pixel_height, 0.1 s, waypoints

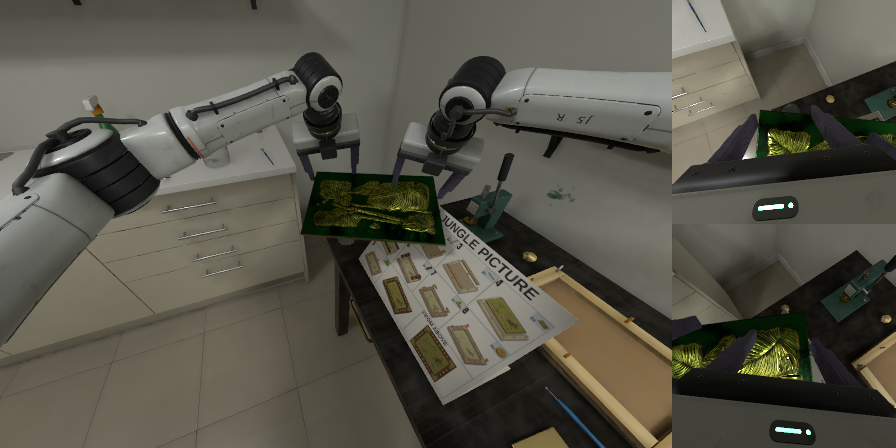R 198 281 468, 8 85 52, 92 13 -36, 100. L -9 278 536, 8 84 53, 99 -14 8, 100. Base. Camera 593, 0 65 76, 100 0 0

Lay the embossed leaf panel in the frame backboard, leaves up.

R410183316502496505496 L338171316499500496496 B525501533
